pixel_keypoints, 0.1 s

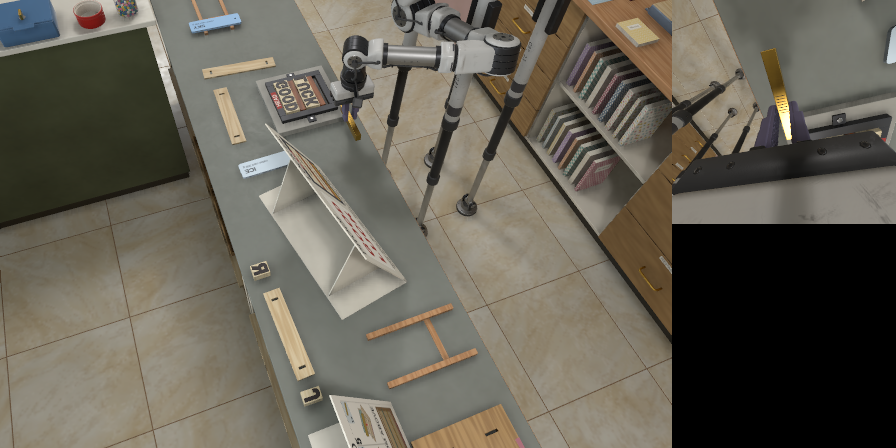R 39 -310 1543, -5 53 84, -94 26 -22, 16. Base. Camera 1212, 4 -53 -84

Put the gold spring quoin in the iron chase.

R506263508507310507499313508 B500500500
